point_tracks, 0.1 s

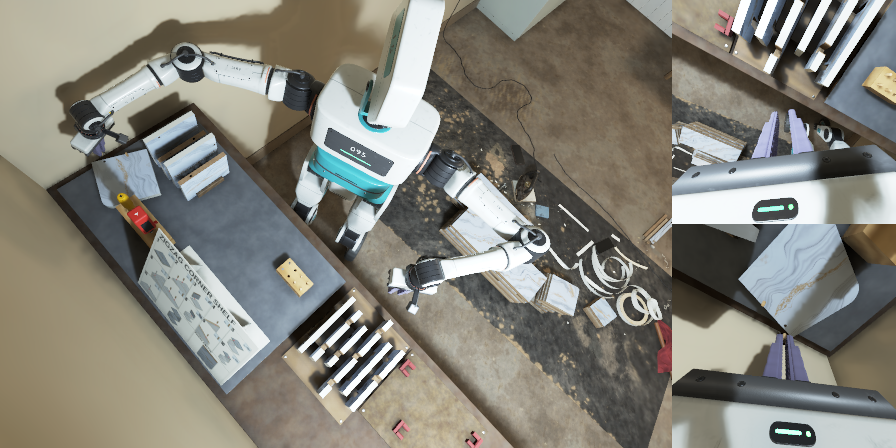R -765 -239 1228, -43 18 88, -40 84 -37, 6. L 186 205 1183, -18 33 93, -97 -21 -11, 19. Base. Camera 1317, 18 -33 -93
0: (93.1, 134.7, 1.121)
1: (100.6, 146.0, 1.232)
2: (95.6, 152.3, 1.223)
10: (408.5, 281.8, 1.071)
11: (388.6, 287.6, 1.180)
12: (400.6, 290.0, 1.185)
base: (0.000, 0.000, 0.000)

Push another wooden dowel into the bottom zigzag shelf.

0: (91.6, 136.0, 1.139)
1: (97.9, 148.0, 1.248)
2: (94.2, 152.8, 1.241)
10: (408.4, 282.0, 1.071)
11: (388.6, 287.8, 1.180)
12: (400.6, 290.2, 1.185)
base: (0.000, 0.000, 0.001)
